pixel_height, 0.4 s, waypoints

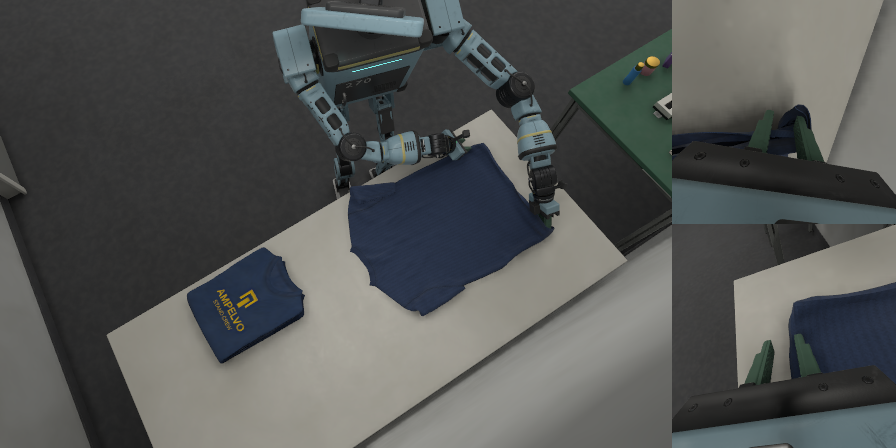R 413 1587 924, 66 66 37, 47 2 -88, 30. L 660 1586 583, 22 81 -54, 24 -58 -78, 30. Base. Camera 1623, -5 93 36, 100 5 0

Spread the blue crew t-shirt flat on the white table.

R461138086501499500503 L553225080500500500507 B500500500
